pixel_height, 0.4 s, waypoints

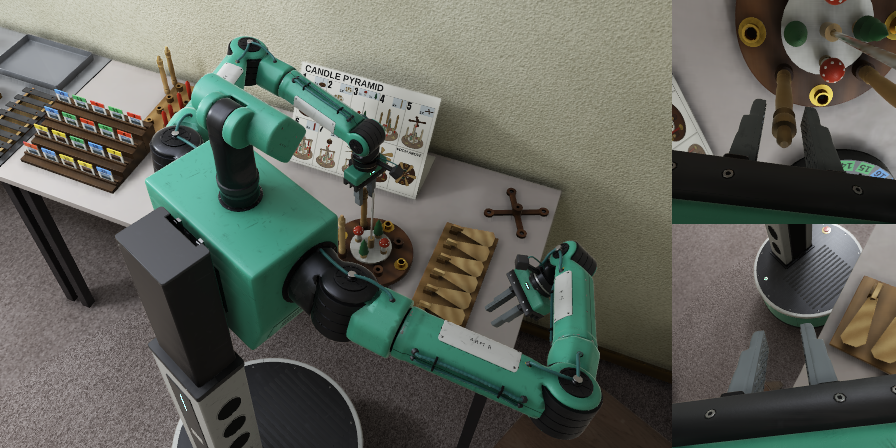R 342 1285 799, -68 72 -15, -21 0 98, 30. L 66 1323 1187, 1 100 -1, -71 0 -70, 32. Base. Camera 1473, -1 77 64, 100 1 0

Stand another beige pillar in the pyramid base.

R494314188500500500500 L363187180500500501500 B500500500
